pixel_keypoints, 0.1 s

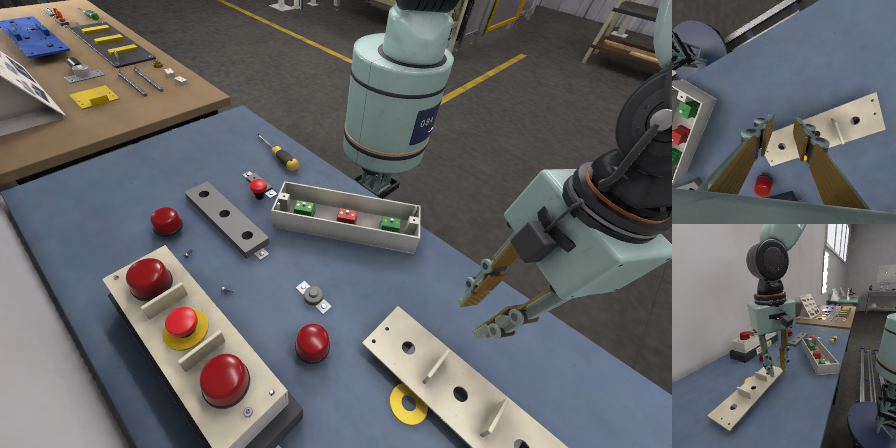R 226 134 512, -19 63 75, 22 78 -59, 39. Base. Camera 569, 8 -67 -74

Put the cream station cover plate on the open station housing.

R704568490633606478661656492 B500500500
